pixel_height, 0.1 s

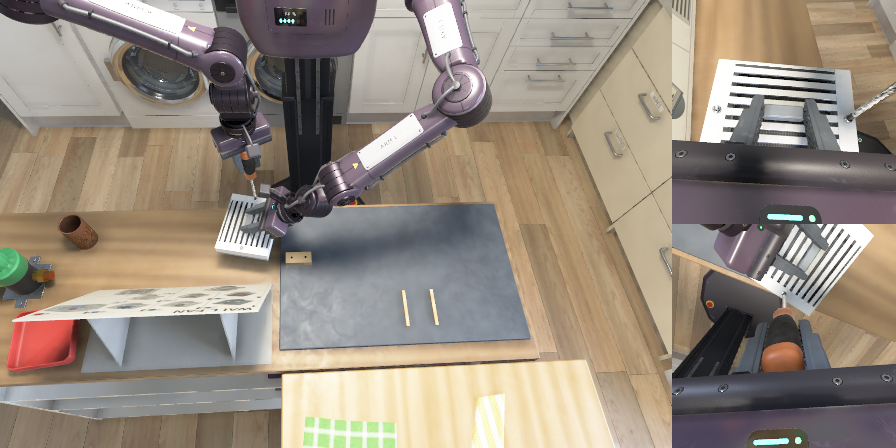R -165 762 574, 0 100 0, -86 0 -50, 29. L -174 897 506, -76 63 12, 15 0 99, 39. Base. Camera 1000, 4 87 49, 100 -4 0

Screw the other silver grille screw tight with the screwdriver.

R247164237500553500471 L248220100499500499490 B500500500
